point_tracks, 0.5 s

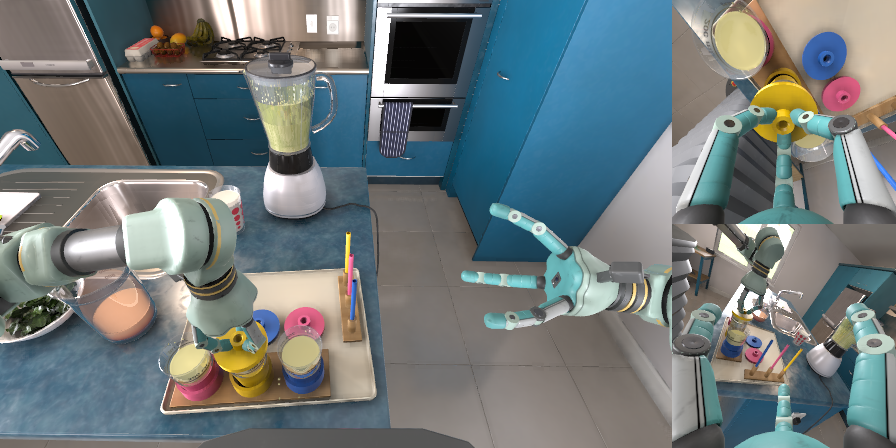R 210 62 447, -98 -14 15, 21 -67 71, 142, tips 0 -82 146, 71 41 147, -71 41 146. L -156 183 515, 0 73 69, 1 -69 73, 18, tips 0 16 145, 15 -9 146, -15 -8 145. Base. Head 0 43. Camera 643, 0 -73 -68
0: (580.4, 282.1, 0.430)
1: (494.8, 318.7, 0.389)
2: (479.6, 227.6, 0.505)
3: (0.000, -0.082, 0.146)
4: (0.071, 0.041, 0.147)
5: (-0.071, 0.041, 0.146)
10: (219.0, 294.3, 0.432)
11: (240.5, 326.4, 0.529)
12: (235.1, 348.7, 0.501)
13: (0.000, 0.016, 0.145)
14: (0.015, -0.009, 0.146)
15: (-0.015, -0.008, 0.145)
base: (0.000, 0.000, 0.000)
head: (0.001, 0.750)

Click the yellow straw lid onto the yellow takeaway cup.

0: (580.2, 282.0, 0.430)
1: (494.6, 318.6, 0.390)
2: (479.5, 227.5, 0.505)
3: (0.000, -0.081, 0.147)
10: (222.6, 301.9, 0.444)
11: (241.9, 336.2, 0.535)
12: (238.8, 349.6, 0.518)
13: (0.000, -0.007, 0.132)
14: (-0.015, 0.010, 0.123)
15: (0.016, 0.007, 0.122)
